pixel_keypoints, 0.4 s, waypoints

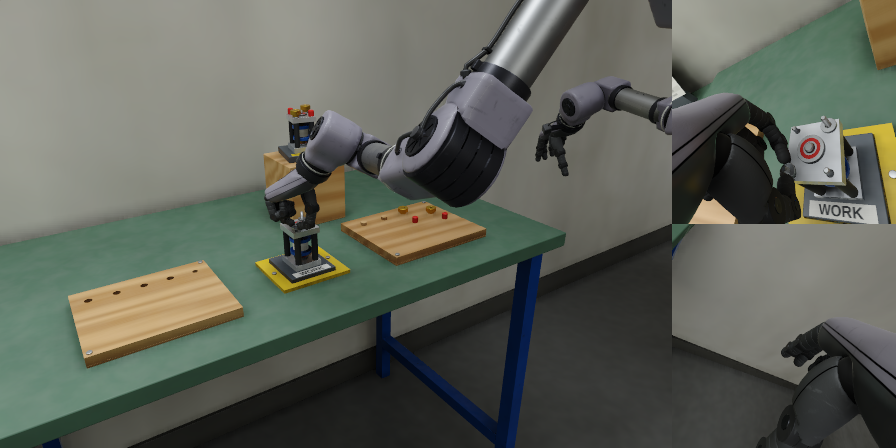R 581 -161 1394, 22 85 48, -17 -45 88, 96, tips 15 -12 123, 26 105 124, 5 106 125, -16 106 122, -40 102 103. L -82 10 1016, 3 92 39, 88 16 -45, 5, tips 16 -31 109, 22 -57 110, 5 -45 63, -12 -43 55, -28 -40 51. Base. Camera 1365, -3 -92 -40

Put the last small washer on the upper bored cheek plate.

L453425504462514505453511502t500495497i499506497m500500500r500500500l500500500
